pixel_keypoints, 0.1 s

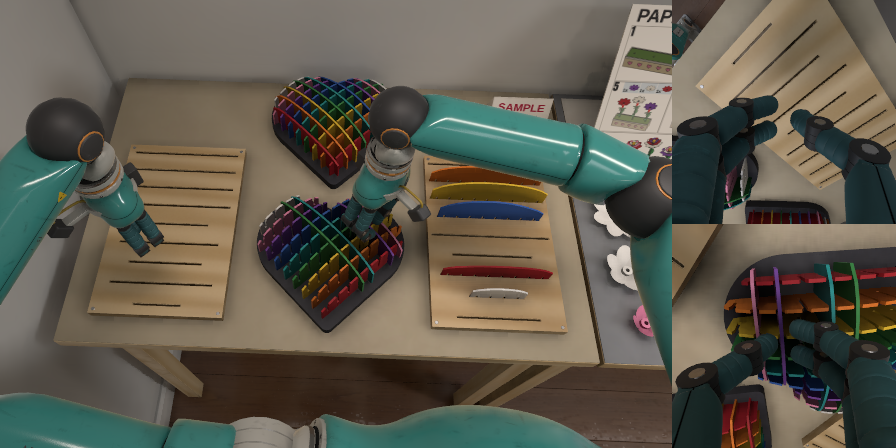R 55 -3 817, -8 52 85, -73 55 -40, 9, tips 0 -14 145, 12 13 146, -12 13 146. L -280 13 753, -1 45 89, -68 -66 32, 10, tips 0 14 146, 12 -13 146, -12 -13 147. Base. Camera 819, 1 -46 -89

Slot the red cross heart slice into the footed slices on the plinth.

R556416471550479476534496474t500500500i500500500m500500500 L272448500297500501310524499t500500500i500500500m500500500 B500500500
